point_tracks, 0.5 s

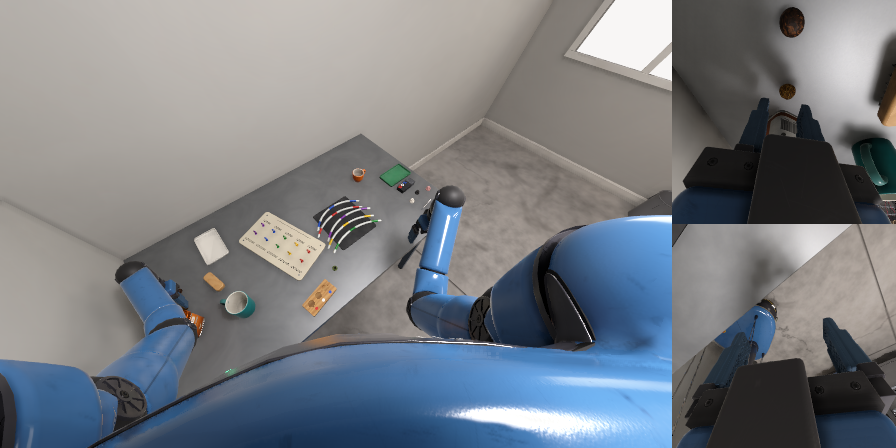R 328 46 833, 0 54 84, 98 -17 11, 94. L -583 307 828, 13 71 70, 88 -40 25, 38. Base. Camera 907, 0 -54 -84
0: (435.3, 217.4, 0.732)
1: (408.7, 238.1, 0.827)
2: (437.3, 232.6, 0.840)
10: (155.2, 289.7, 0.745)
11: (185.6, 302.1, 0.836)
12: (169.2, 309.8, 0.821)
base: (0.000, 0.000, 0.000)

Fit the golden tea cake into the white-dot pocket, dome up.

0: (435.4, 217.4, 0.732)
1: (408.8, 238.1, 0.827)
2: (437.4, 232.6, 0.840)
10: (158.9, 290.9, 0.757)
11: (188.3, 303.1, 0.848)
12: (172.1, 310.8, 0.833)
